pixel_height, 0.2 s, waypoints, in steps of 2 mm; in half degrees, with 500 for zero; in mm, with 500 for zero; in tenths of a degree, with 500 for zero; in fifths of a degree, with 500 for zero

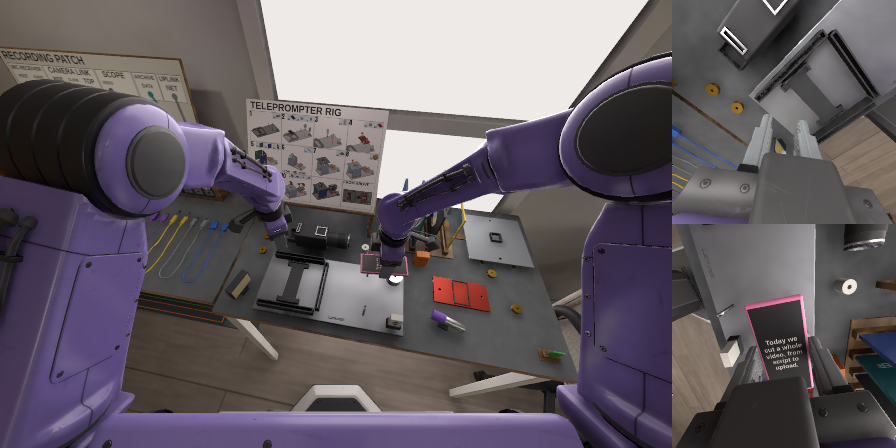R 127 577 327, -1 100 0, 8 0 100, 57. L -161 571 396, -1 100 0, 43 0 -90, 29. Base. Head 0 52. Camera 1531, 0 78 62, 100 0 0

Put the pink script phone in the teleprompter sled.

R382261477499500500490 L278240479499500500500 B534501555
